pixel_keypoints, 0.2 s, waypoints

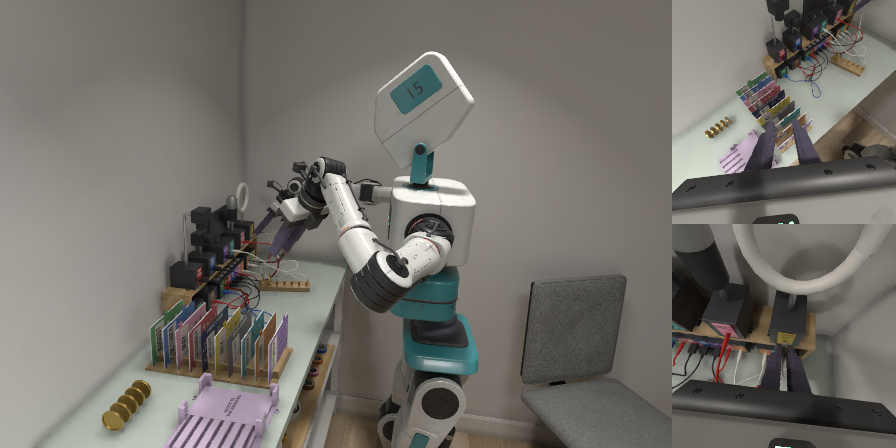R -324 27 1946, -64 70 31, 17 -27 95, 10. L -137 59 1154, -47 65 60, 67 -18 72, 30. Base. Camera 767, 5 -96 -29

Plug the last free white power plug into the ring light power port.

R439478502421510505422508499 L465486500 B500500500
